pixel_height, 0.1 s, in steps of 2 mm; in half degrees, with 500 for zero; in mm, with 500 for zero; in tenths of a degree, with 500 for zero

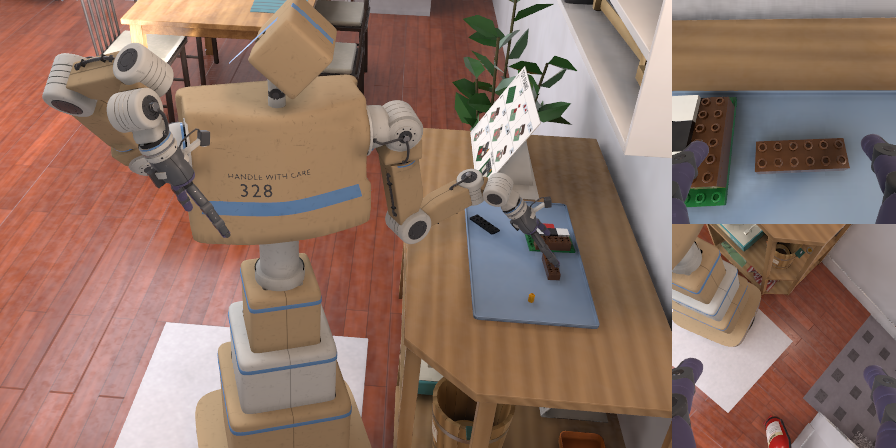R -217 772 1139, 39 92 7, 57 -18 -80, 126, tips 0 -74 146, 0 74 147. L 603 1208 1672, 70 72 -4, -5 -1 -100, 125, tips 0 71 146, 0 -70 147. Base. Camera 2058, 1 57 82, 100 -2 0

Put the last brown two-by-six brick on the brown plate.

R204216643500500500500 L550255416501500502499i500499500 B500500500
